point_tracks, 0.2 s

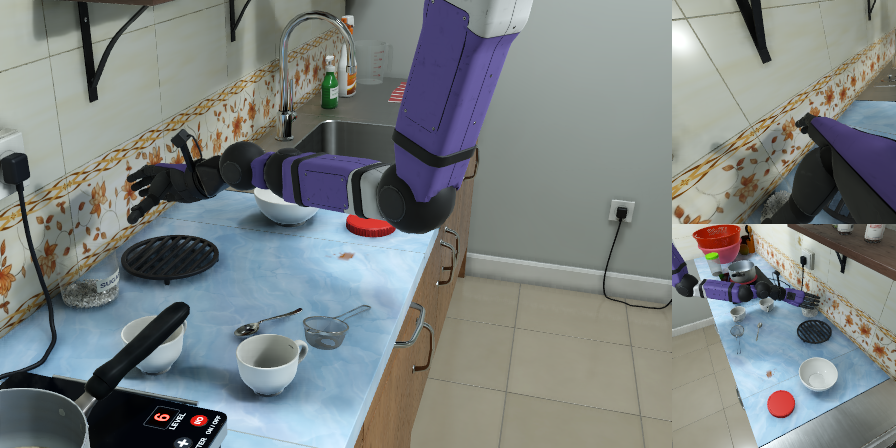R -350 -33 1247, -84 55 -1, -27 -38 88, 93, tips 16 -37 105, 21 131 99, 4 132 103, -13 133 99, -32 124 76. Base. Camera 645, 2 -91 -40
0: (185.1, 163.8, 1.249)
1: (125.0, 215.9, 1.197)
2: (123.8, 191.3, 1.297)
3: (0.016, -0.037, 0.105)
4: (0.021, 0.131, 0.099)
5: (0.004, 0.132, 0.103)
6: (-0.013, 0.133, 0.099)
7: (-0.032, 0.124, 0.076)
base: (0.000, 0.000, 0.000)

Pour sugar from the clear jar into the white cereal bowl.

0: (185.9, 175.1, 1.257)
1: (126.2, 227.3, 1.205)
2: (124.9, 202.0, 1.305)
3: (0.015, -0.037, 0.106)
